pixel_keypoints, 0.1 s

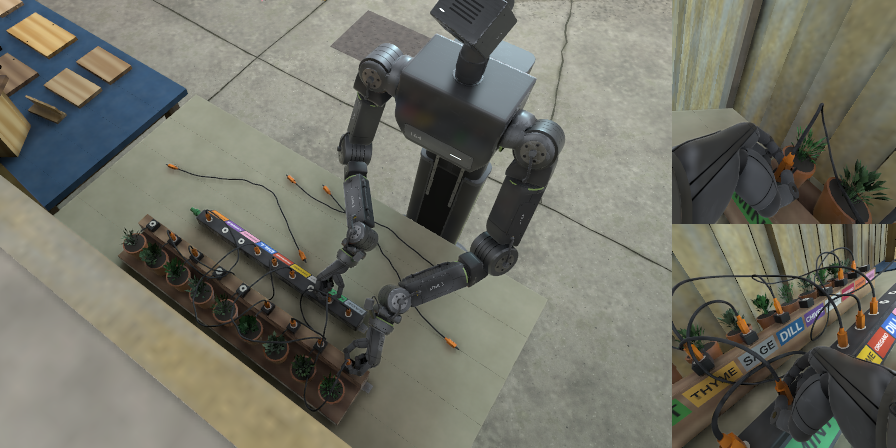R -20 214 1332, 3 100 4, -99 2 10, 2, tips 14 29 90, 16 49 93, 6 38 53, -8 36 46, -19 36 43. L 24 346 1182, -85 48 22, -33 -81 48, 1, tips 15 -30 90, 16 -49 91, 6 -38 53, -8 -37 47, -19 -35 43. Base. Camera 1314, 0 -50 -87

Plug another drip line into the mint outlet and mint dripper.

R492550498495613503490613502t504523484i505477481m500500500r500500500l500500500 L550677503507703502509712505t500480488i505521482m500500500r500500499l500500500 B500500500
